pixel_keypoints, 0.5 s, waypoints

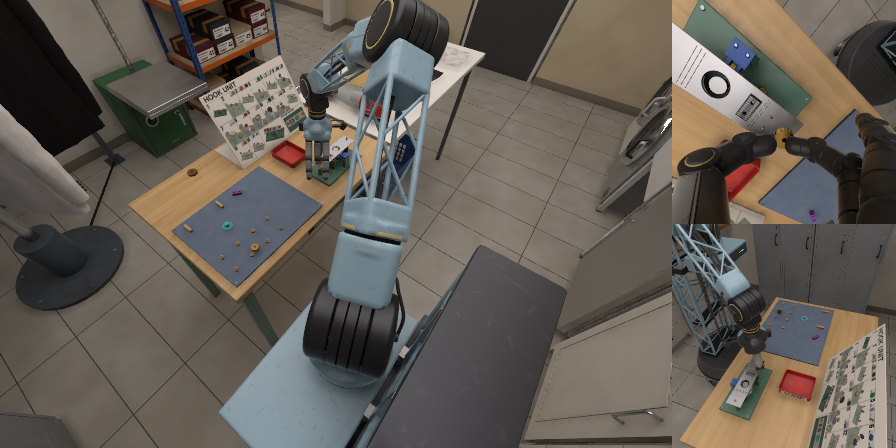R -65 -251 1147, -1 66 75, -1 75 -66, 9, tips 0 -21 157, 30 100 174, 0 11 158, -30 100 174. Base. Camera 863, 0 -59 -81

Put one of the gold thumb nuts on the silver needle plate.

R481359500482399497482403503t500504499i500500500m500498500r500500500 B500500500
